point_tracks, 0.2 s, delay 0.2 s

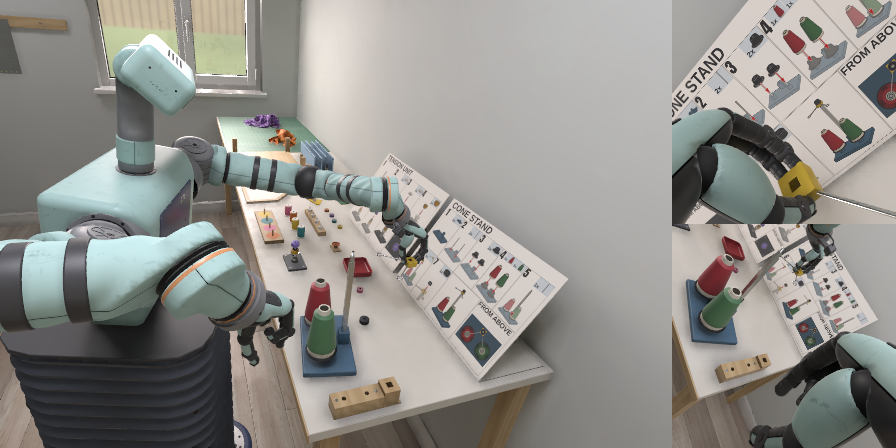R -90 165 519, -8 88 46, 67 -29 68, 18, tips 13 18 104, 13 61 105, 5 37 62. L 181 85 956, -7 89 46, -91 13 -40, 21, tips 13 -22 104, 21 -55 105, 6 -56 105. Base. Camera 701, 8 -89 -46
0: (267.0, 273.0, 0.464)
1: (255.1, 355.6, 0.506)
2: (277.8, 340.9, 0.532)
3: (0.013, 0.018, 0.104)
4: (0.013, 0.061, 0.105)
5: (0.005, 0.037, 0.062)
10: (418.0, 213.8, 0.901)
11: (402.5, 259.5, 0.947)
12: (416.5, 256.7, 0.964)
13: (0.013, -0.022, 0.104)
14: (0.021, -0.055, 0.105)
15: (0.006, -0.056, 0.105)
base: (0.000, 0.000, 0.000)

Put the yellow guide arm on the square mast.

0: (266.9, 273.0, 0.463)
1: (255.0, 355.7, 0.506)
2: (277.7, 340.9, 0.532)
3: (0.013, 0.019, 0.104)
10: (407.6, 202.5, 0.818)
11: (393.7, 252.1, 0.869)
12: (404.3, 251.1, 0.877)
13: (0.015, -0.039, 0.099)
14: (0.019, -0.047, 0.103)
15: (0.005, -0.049, 0.102)
